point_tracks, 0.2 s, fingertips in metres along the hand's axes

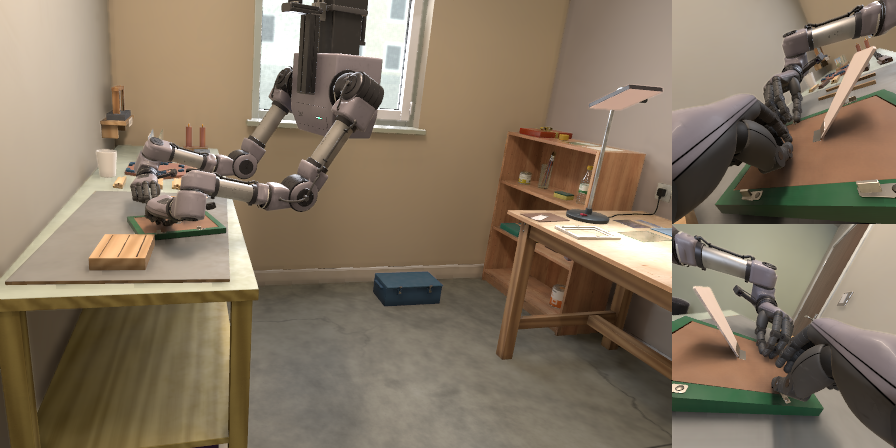R -554 -42 1524, 23 95 -21, 16 -25 -95, 14, tips 15 32 125, 22 61 126, 5 61 125, -11 40 66, -27 38 60. L -503 -2 1462, -36 63 69, 65 70 -30, 0, tips 19 -46 119, 22 -61 125, 5 -62 125, -11 -40 66, -27 -38 60. Base. Camera 496, 8 -95 -29
0: (148.0, 172.9, 1.550)
1: (154.8, 210.9, 1.540)
2: (152.7, 207.8, 1.508)
3 thumb: (0.015, 0.032, 0.125)
4 index: (0.022, 0.061, 0.126)
5 middle: (0.005, 0.061, 0.125)
6 ring: (-0.011, 0.040, 0.066)
7 little: (-0.027, 0.038, 0.060)
10: (168.8, 195.2, 1.379)
11: (165.2, 224.8, 1.459)
12: (161.4, 220.0, 1.465)
13 thumb: (0.019, -0.046, 0.119)
14 index: (0.022, -0.061, 0.125)
15 middle: (0.005, -0.062, 0.125)
16 ring: (-0.011, -0.040, 0.066)
17 little: (-0.027, -0.038, 0.060)
base: (0.000, 0.000, 0.000)

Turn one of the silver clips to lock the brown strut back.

0: (146.6, 173.0, 1.547)
1: (153.4, 211.1, 1.538)
2: (151.2, 208.0, 1.505)
3 thumb: (0.015, 0.032, 0.124)
4 index: (0.022, 0.062, 0.125)
5 middle: (0.005, 0.062, 0.125)
7 little: (-0.027, 0.037, 0.059)
10: (169.3, 198.3, 1.385)
11: (168.9, 231.4, 1.460)
12: (159.4, 219.3, 1.475)
13 thumb: (0.011, -0.014, 0.126)
14 index: (0.021, -0.061, 0.125)
17 little: (-0.027, -0.038, 0.059)
